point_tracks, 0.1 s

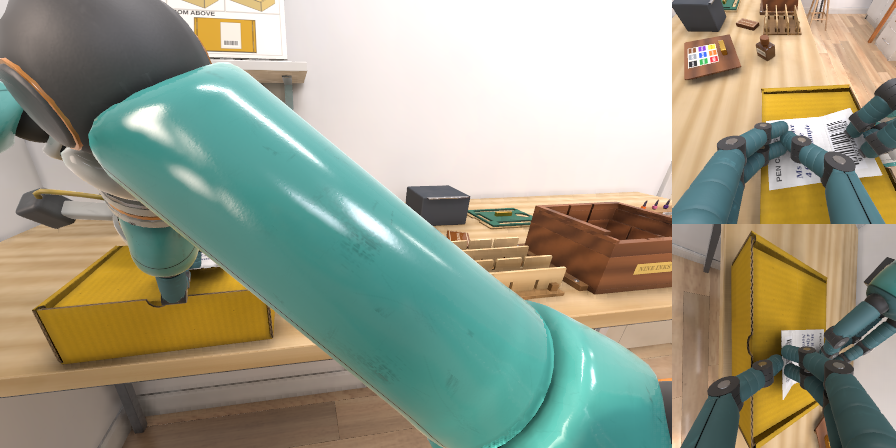R -174 49 310, -35 48 81, -18 -88 44, 0, tips 0 -9 145, 12 5 146, -12 6 147. L -186 14 394, 71 63 30, 5 38 -92, 0, tips 0 4 145, 12 -4 146, -12 -4 144. Base. Head -10 22. Camera 1056, 0 -93 -37
0: (165.1, 211.6, 0.213)
1: (180.4, 274.6, 0.305)
2: (181.6, 257.7, 0.314)
3: (0.000, -0.009, 0.145)
4: (0.012, 0.005, 0.146)
5: (-0.012, 0.006, 0.147)
10: (126.3, 175.9, 0.358)
11: (202.3, 236.0, 0.385)
12: (207.7, 230.2, 0.403)
13: (0.000, 0.004, 0.145)
14: (0.012, -0.004, 0.146)
15: (-0.012, -0.004, 0.144)
base: (0.000, 0.000, 0.000)
head: (-0.177, 0.381)

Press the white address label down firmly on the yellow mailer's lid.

0: (165.2, 210.5, 0.213)
1: (180.4, 274.1, 0.306)
2: (181.6, 256.8, 0.315)
3: (0.000, -0.001, 0.141)
4: (0.012, 0.000, 0.144)
5: (-0.012, 0.000, 0.144)
10: (127.1, 182.9, 0.360)
11: (201.9, 242.9, 0.386)
12: (207.3, 237.0, 0.405)
13: (0.000, 0.003, 0.144)
14: (0.012, -0.001, 0.145)
15: (-0.012, -0.005, 0.145)
